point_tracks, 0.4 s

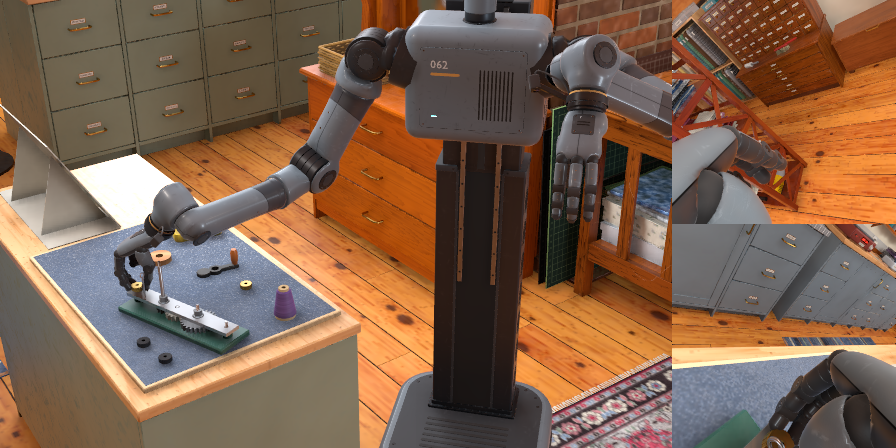R -428 128 2034, 3 90 44, -96 -10 27, 19, tips 16 29 124, 25 64 125, 6 64 124, -13 40 60. L 372 -45 1515, 4 89 45, 28 -45 85, 96, tips 17 13 122, 29 -106 123, 6 -107 125, -18 -107 121. Base. Camera 1094, -3 -89 -45
0: (129.3, 232.8, 1.980)
1: (144.5, 283.6, 2.028)
2: (128.1, 281.4, 2.039)
3: (0.016, 0.029, 0.124)
4: (0.025, 0.064, 0.125)
5: (0.006, 0.064, 0.124)
6: (-0.013, 0.040, 0.060)
10: (572.1, 125.1, 1.461)
11: (569.1, 180.5, 1.565)
12: (563.9, 210.9, 1.466)
13: (0.017, 0.013, 0.122)
14: (0.029, -0.106, 0.123)
15: (0.006, -0.107, 0.125)
16: (-0.018, -0.107, 0.121)
base: (0.000, 0.000, 0.000)

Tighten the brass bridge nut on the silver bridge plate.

0: (129.6, 233.1, 1.981)
1: (146.4, 282.5, 2.034)
2: (127.4, 282.3, 2.037)
3: (0.017, 0.027, 0.124)
4: (0.025, 0.067, 0.125)
5: (0.006, 0.066, 0.124)
6: (-0.013, 0.040, 0.061)
10: (572.0, 124.3, 1.462)
11: (569.0, 179.8, 1.566)
12: (563.8, 210.1, 1.467)
